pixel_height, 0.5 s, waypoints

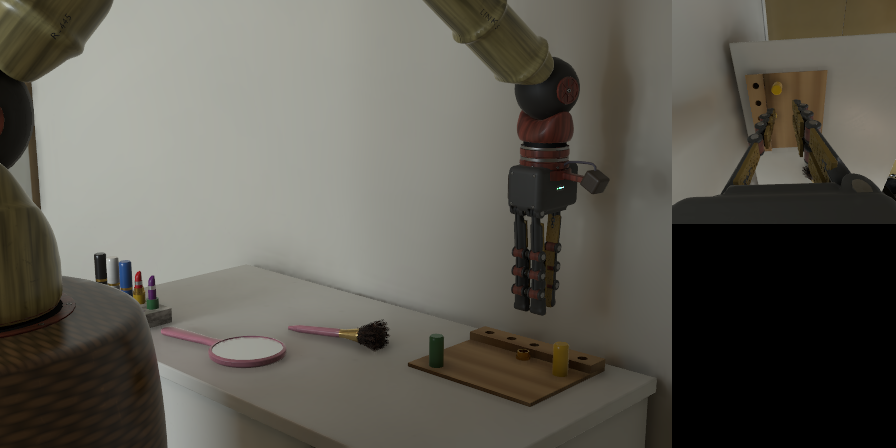R 272 360 1227, 0 100 1, -73 1 -69, 28. Base. Camera 477, 0 21 98, 100 1 0

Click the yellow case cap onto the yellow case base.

R563322080500500499500 B500500500
